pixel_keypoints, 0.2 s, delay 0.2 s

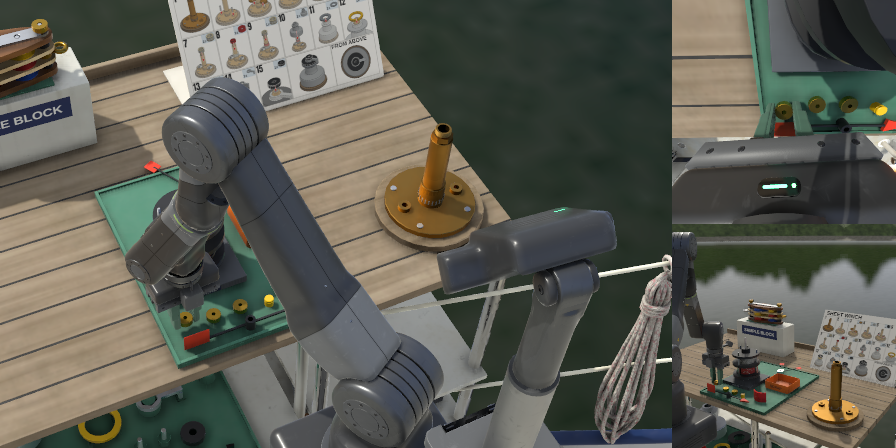R -253 156 1876, -6 65 76, 86 -36 38, 24. Base. Camera 1580, 6 -65 -76

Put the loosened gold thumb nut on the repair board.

R347582507344650510355644505 B500500500
